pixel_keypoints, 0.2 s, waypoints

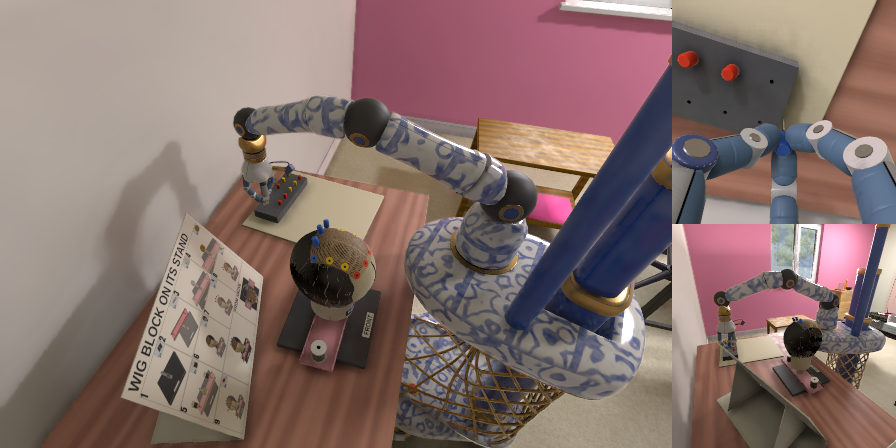R -216 -76 1083, -1 68 73, -57 60 -56, 5, tips 0 -11 146, 9 5 146, -9 5 146. Base. Camera 823, 2 -70 -71

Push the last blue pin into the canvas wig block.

R423418401436464414427475410t500519489i476486481m523486482 B501499500
